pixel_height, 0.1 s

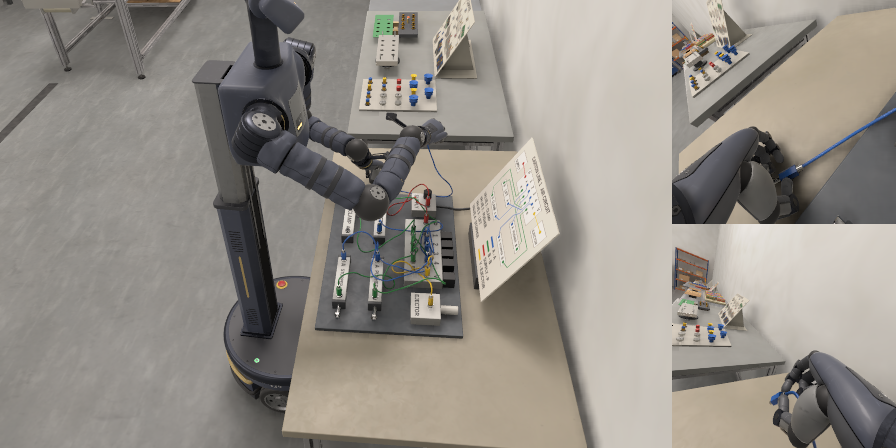R 256 1034 1579, 4 85 53, 73 -39 57, 0, tips 18 37 106, 19 55 108, 7 46 63, -10 43 56, -22 42 51. L 102 1251 1611, 11 98 -18, -43 -12 -90, 13, tips 18 -27 106, 18 -66 108, 6 -44 74, -10 -41 66, -22 -39 59. Base. Camera 1250, -3 66 75, 100 4 0

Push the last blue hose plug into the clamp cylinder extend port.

R427139216500500500501t501506497i501493496m500499500r500500500l500500500 L378187000503500499500i500501500m500500500l501500499 B500500500
